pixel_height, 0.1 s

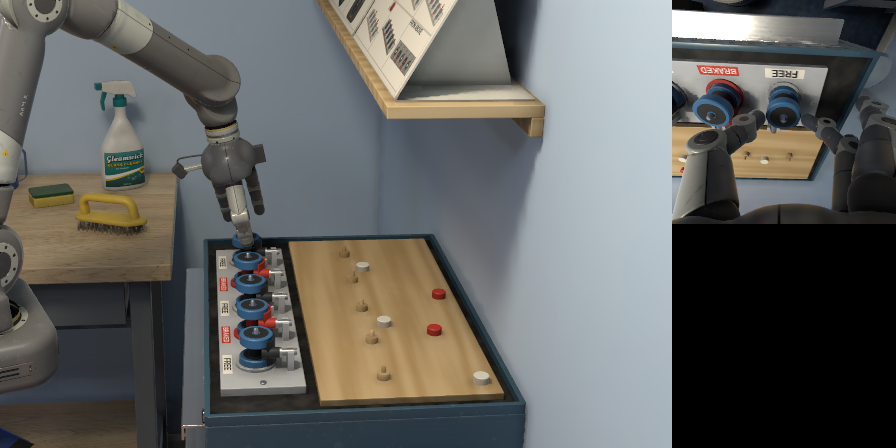R -152 719 1879, 20 98 3, -11 0 99, 49, tips 0 -38 176, 30 101 174, 0 34 178, -30 101 173. Base. Camera 799, 1 35 94, 100 -2 0

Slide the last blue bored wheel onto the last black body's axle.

R244217100500500500511t500494500i500511494m500506500r500511493 B500500500
